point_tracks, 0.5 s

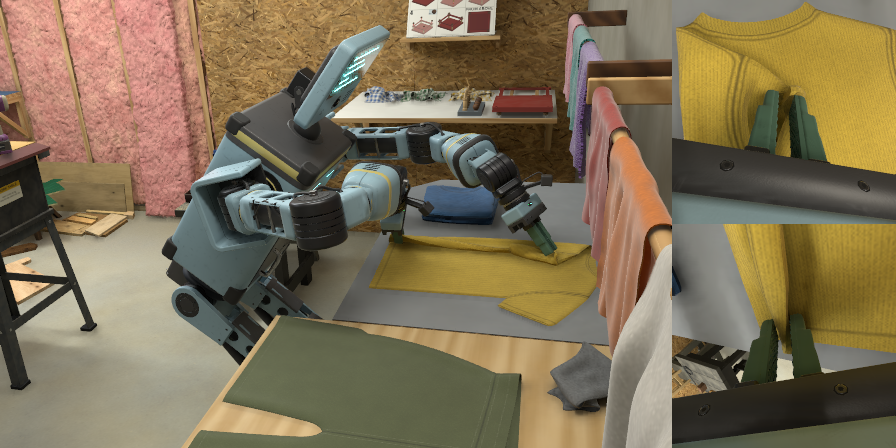R 156 28 1603, 19 61 77, -19 79 -58, 13. L 483 55 1466, 55 83 -8, -61 34 -71, 12. Base. Camera 1512, -7 -92 -38
0: (392.2, 203.6, 1.511)
1: (398.9, 229.0, 1.613)
2: (397.1, 239.8, 1.593)
10: (517.5, 203.2, 1.475)
11: (545.0, 249.7, 1.454)
12: (550.4, 244.5, 1.477)
base: (0.000, 0.000, 0.000)

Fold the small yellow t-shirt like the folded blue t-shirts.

0: (391.2, 203.7, 1.504)
1: (398.2, 228.1, 1.608)
2: (395.9, 241.2, 1.584)
10: (517.3, 204.9, 1.471)
11: (543.5, 252.8, 1.445)
12: (551.5, 245.0, 1.479)
